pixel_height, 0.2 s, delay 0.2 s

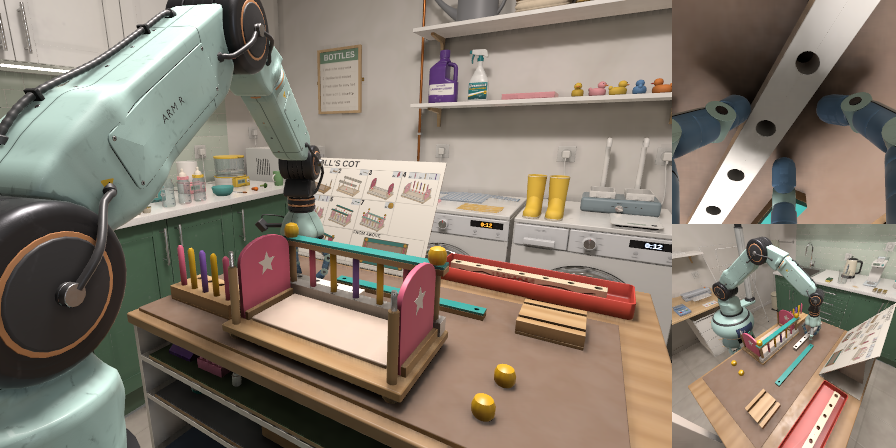R -77 323 821, 0 100 0, 55 0 83, 51, tips 0 -33 147, 29 16 147, -29 17 147. Base. Camera 354, 0 24 97, 100 1 0

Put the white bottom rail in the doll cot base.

R302273032500500500489t500500499i492496500m508496500
